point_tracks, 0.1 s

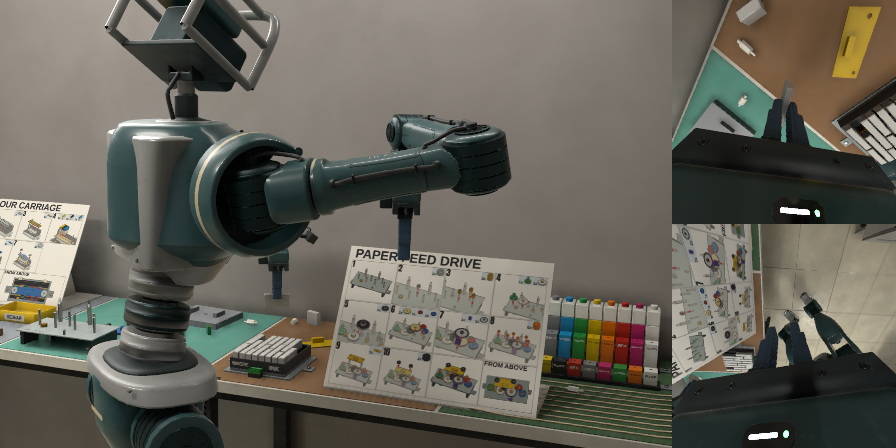R 119 49 1490, -3 99 16, -6 16 -99, 19. L -142 165 2042, -3 96 28, 13 28 -95, 8. Base. Camera 1408, 1 -99 -17
0: (405.5, 182.6, 1.471)
1: (402.6, 248.8, 1.509)
2: (403.0, 252.9, 1.471)
10: (276.4, 244.0, 2.009)
11: (276.4, 293.8, 2.028)
12: (275.6, 289.7, 2.055)
base: (0.000, 0.000, 0.000)

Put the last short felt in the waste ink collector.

10: (283.5, 248.4, 1.961)
11: (283.1, 299.0, 1.983)
12: (280.2, 296.2, 2.000)
